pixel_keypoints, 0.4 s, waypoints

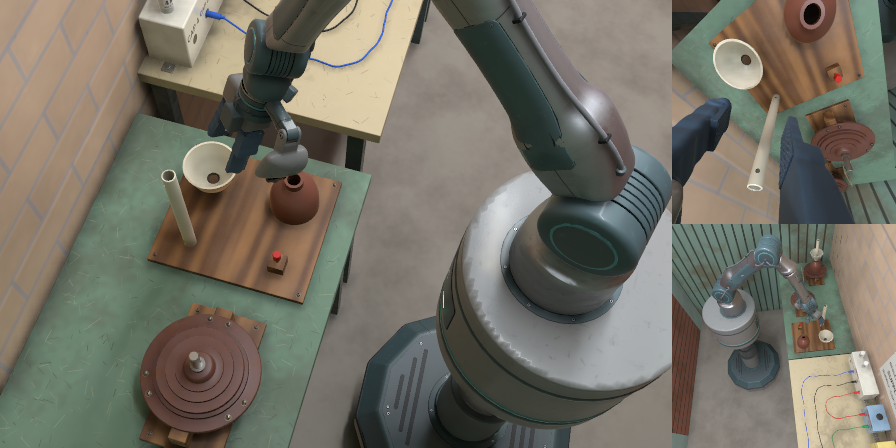R -163 -99 1246, -33 57 75, 47 79 -39, 58. Camera 2063, 3 -44 -90

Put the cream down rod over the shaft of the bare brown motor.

R398354500367405495389455499
